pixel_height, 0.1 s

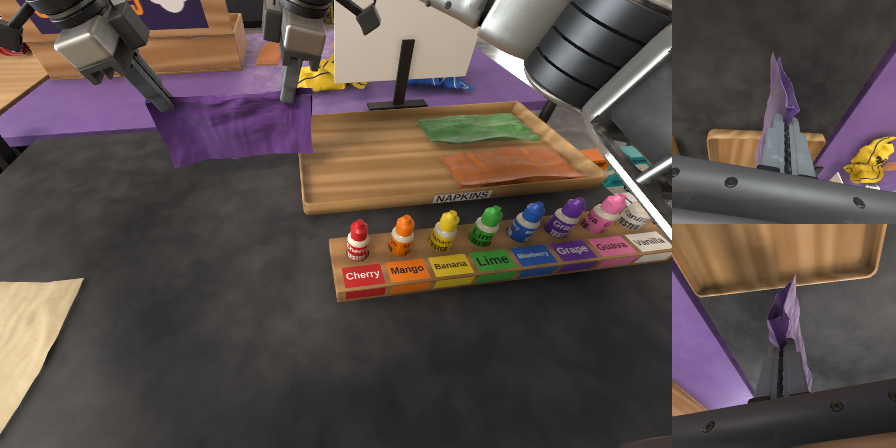R -76 196 456, -29 94 17, 16 22 -96, 2. L -258 195 425, 22 94 26, -16 -23 96, 3. Base. Head -8 48. Camera 366, 0 74 67, 100 0 0

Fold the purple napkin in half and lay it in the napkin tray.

R306085171509500501498 L186093172509500502503 E499499
